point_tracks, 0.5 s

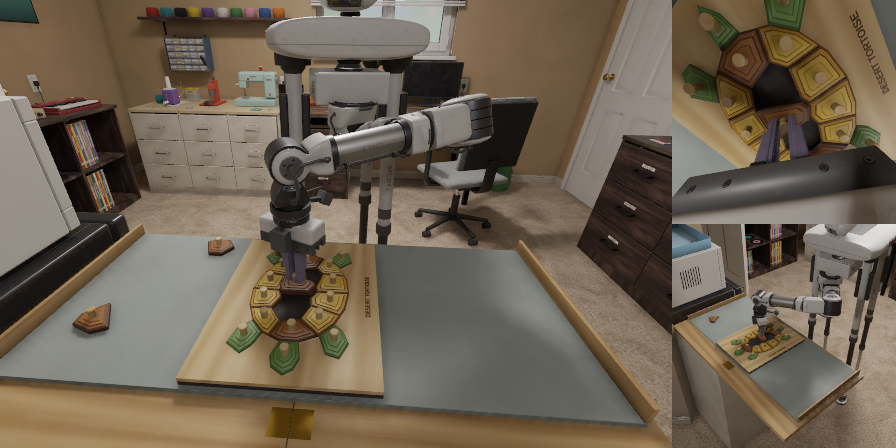R -78 96 627, 0 88 48, 88 23 -42, 13. Base. Camera 449, 1 -88 -48
0: (290.5, 218.0, 0.569)
1: (287.6, 270.7, 0.633)
2: (301.7, 275.8, 0.620)
base: (0.000, 0.000, 0.000)

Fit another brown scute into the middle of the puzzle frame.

0: (291.1, 221.5, 0.571)
1: (290.9, 274.7, 0.633)
2: (299.5, 277.7, 0.625)
